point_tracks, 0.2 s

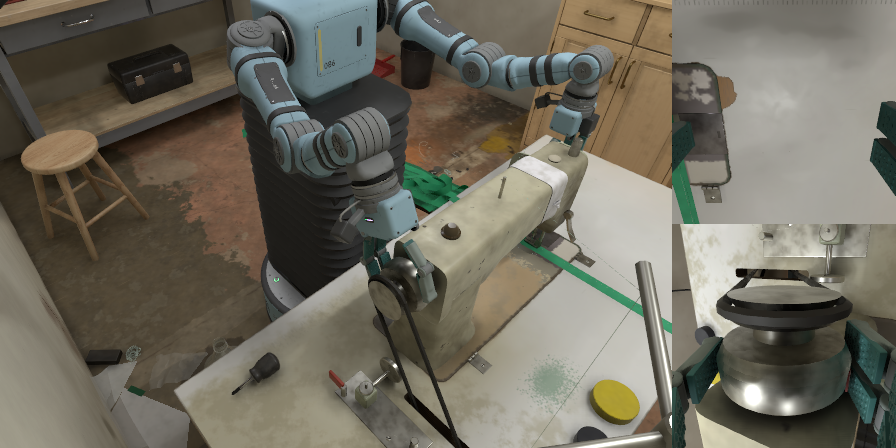R 101 89 694, 30 89 36, -58 -13 81, 84. L 497 -138 1060, 3 73 68, 76 -46 46, 120. Camera 1509, -3 -73 -68
0: (382.1, 210.8, 0.651)
1: (429.3, 292.1, 0.652)
2: (380.4, 275.6, 0.736)
10: (571.8, 115.0, 0.977)
11: (571.1, 149.9, 1.092)
12: (537.7, 174.9, 1.027)

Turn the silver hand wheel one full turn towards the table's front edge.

0: (373.3, 211.6, 0.668)
1: (423.6, 287.8, 0.656)
2: (384.7, 281.9, 0.732)
10: (571.6, 114.7, 0.978)
11: (571.0, 149.7, 1.092)
12: (537.6, 174.7, 1.027)
